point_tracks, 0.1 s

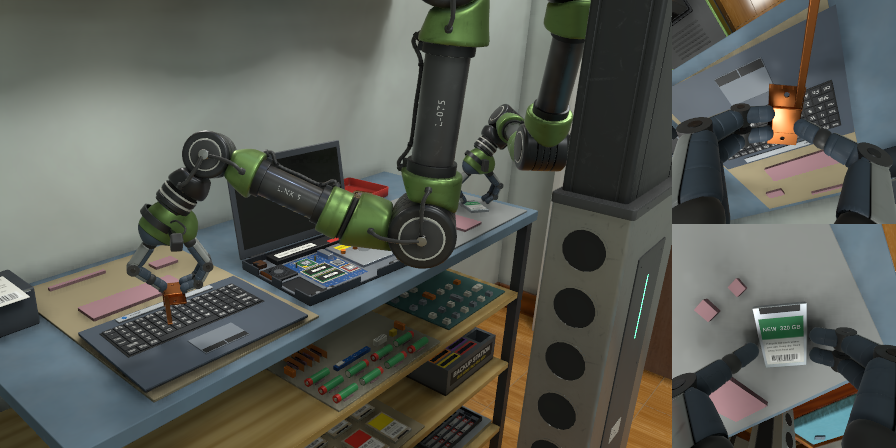R 387 -60 1763, -2 93 36, 97 -8 24, 51, tips 0 -34 132, 12 33 133, -12 33 133. L -266 109 1035, -2 93 36, -95 9 -29, 19, tips 0 18 129, 12 -17 131, -12 -17 131. Base. Camera 1441, 2 -93 -36
0: (477.9, 159.7, 1.720)
1: (462.1, 202.3, 1.755)
2: (485.3, 200.6, 1.771)
3: (0.000, -0.034, 0.132)
4: (0.012, 0.033, 0.133)
5: (-0.012, 0.033, 0.133)
10: (167.3, 220.8, 0.993)
11: (160.5, 290.8, 1.030)
12: (184.7, 288.0, 1.041)
13: (0.000, 0.018, 0.129)
14: (0.012, -0.017, 0.131)
15: (-0.012, -0.017, 0.131)
base: (0.000, 0.000, 0.000)

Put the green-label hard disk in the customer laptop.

0: (477.6, 162.8, 1.723)
1: (461.7, 205.3, 1.758)
2: (485.1, 203.6, 1.774)
3: (0.000, -0.035, 0.132)
4: (0.012, 0.033, 0.132)
5: (-0.012, 0.033, 0.132)
10: (167.3, 220.7, 0.992)
11: (165.2, 290.2, 1.032)
12: (180.1, 288.4, 1.039)
13: (0.000, 0.011, 0.126)
14: (0.012, -0.013, 0.130)
15: (-0.012, -0.010, 0.127)
